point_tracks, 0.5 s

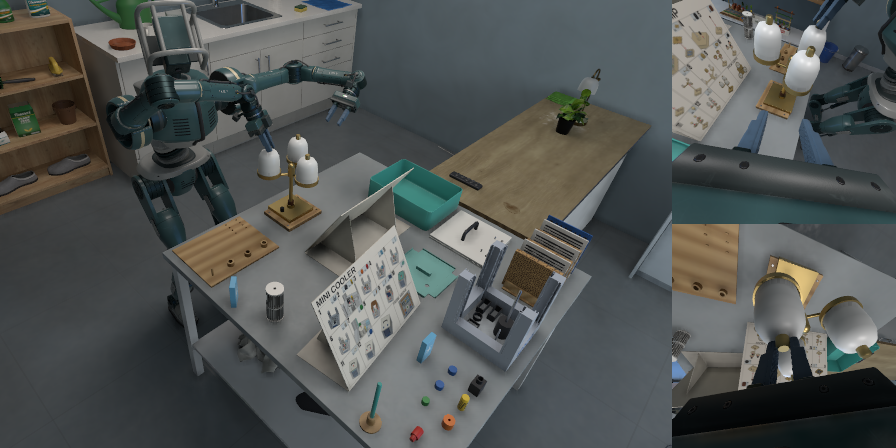R -239 -279 1697, 35 78 52, 21 -61 77, 18. L -8 -420 1905, -49 85 -19, -84 -40 38, 45. Base. Camera 1193, 8 -77 -63
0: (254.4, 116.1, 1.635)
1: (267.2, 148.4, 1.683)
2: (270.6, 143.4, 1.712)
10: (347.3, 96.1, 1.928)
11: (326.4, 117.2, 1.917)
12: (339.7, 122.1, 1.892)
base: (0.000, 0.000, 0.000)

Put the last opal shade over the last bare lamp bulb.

0: (254.2, 117.2, 1.637)
1: (267.8, 148.3, 1.692)
2: (269.6, 145.6, 1.707)
10: (347.3, 96.1, 1.927)
11: (326.3, 117.2, 1.917)
12: (339.6, 122.1, 1.892)
